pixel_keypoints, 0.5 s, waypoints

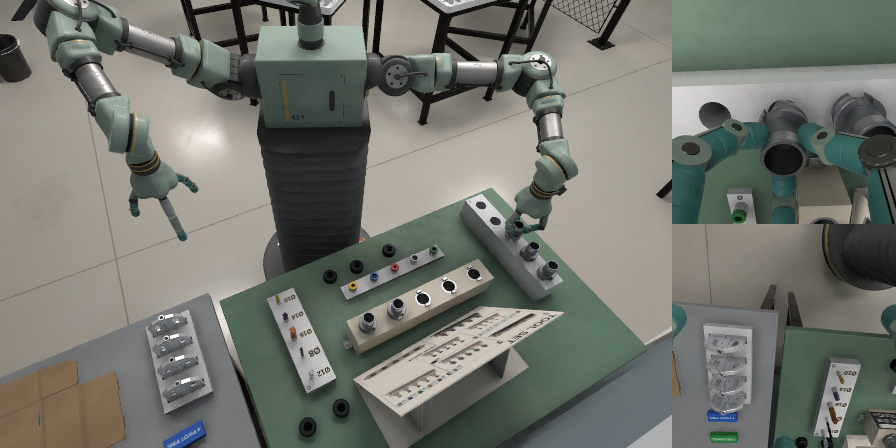R -389 -30 921, -1 59 81, 100 -2 2, 142, tips 0 -82 147, 71 41 147, -71 41 147. L 526 6 1128, -1 59 81, 81 47 -34, 25, tips 0 20 147, 18 -10 146, -19 -11 146. Base. Camera 1044, 1 -59 -80

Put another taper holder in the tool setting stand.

R316426501300480501369477500 L696444412684491422672486416t500477488i474516483m525516484 B500500500
